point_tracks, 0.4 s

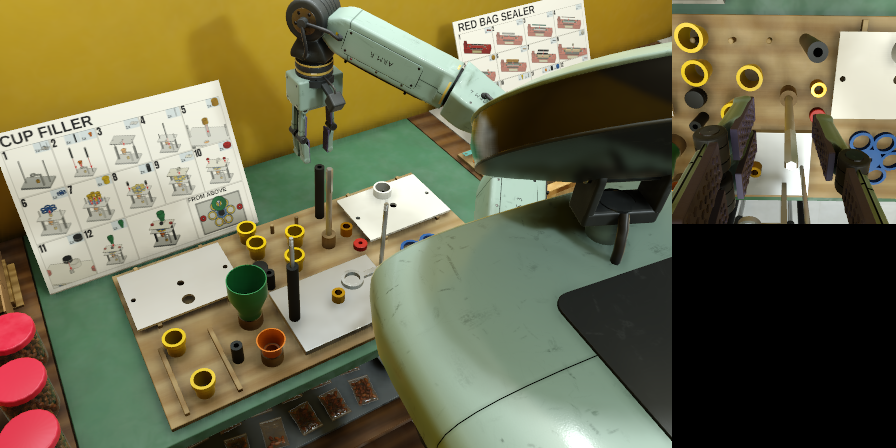R -38 -144 1106, -2 75 66, 87 -32 38, 40. Base. Camera 864, 2 -74 -67
0: (313.4, 85.0, 1.026)
1: (299.2, 148.7, 1.094)
2: (328.4, 139.8, 1.117)
base: (0.000, 0.000, 0.000)

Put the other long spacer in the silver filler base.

0: (318.0, 89.8, 1.088)
1: (304.4, 149.6, 1.157)
2: (331.9, 140.9, 1.180)
